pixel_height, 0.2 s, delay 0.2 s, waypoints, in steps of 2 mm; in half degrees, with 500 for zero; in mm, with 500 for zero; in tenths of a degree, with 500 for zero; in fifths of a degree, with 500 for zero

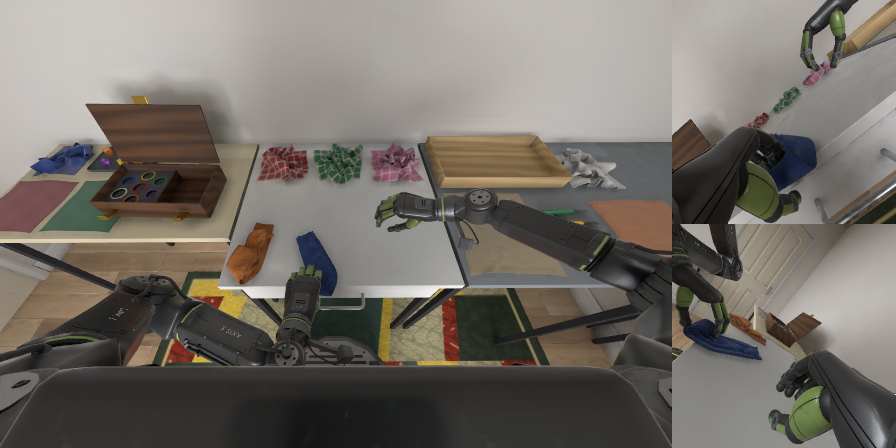R 137 511 352, -48 87 12, -85 -49 21, 24, tips 15 27 124, 21 66 125, 4 67 125, -13 67 122, -27 68 110. L -55 577 199, 4 89 45, -9 46 -89, 41, tips 15 -21 124, 21 -79 126, 4 -77 125, -12 -73 122, -28 -74 110. Base. Head 0 55. Camera 1362, 0 82 57, 100 0 0

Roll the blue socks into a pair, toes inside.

R385224426500500500501t500500500i500500500m500500500r500500500l500500500 L314285392499500500494t500498500i500507500m500501500r500502500l500502500 B500500500 E499500
